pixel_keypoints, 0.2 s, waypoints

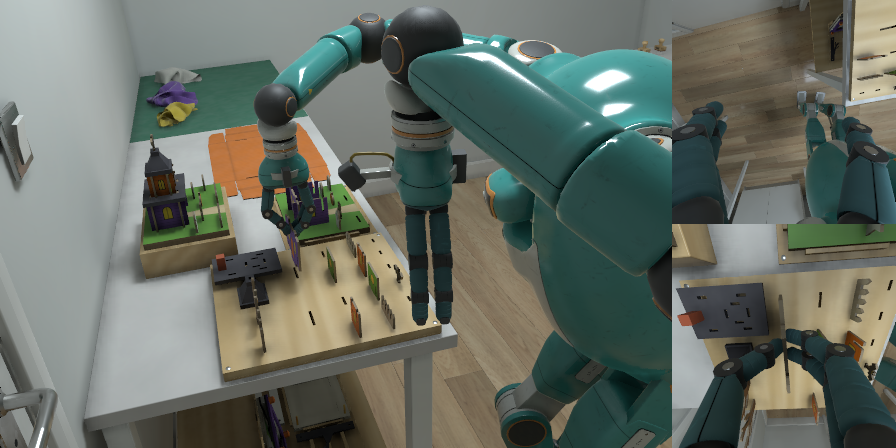R -85 5 1127, 7 88 47, 97 -17 17, 0, tips 0 -7 145, 12 8 146, -12 9 146. L 94 47 650, 7 87 48, 1 -48 88, 126, tips 0 75 145, 12 -74 147, -12 -74 147. Base. Camera 631, -7 -88 -48

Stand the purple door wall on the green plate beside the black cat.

R449386512451477511461474511t500519490i500485493m500488494 L585412500 B500500500
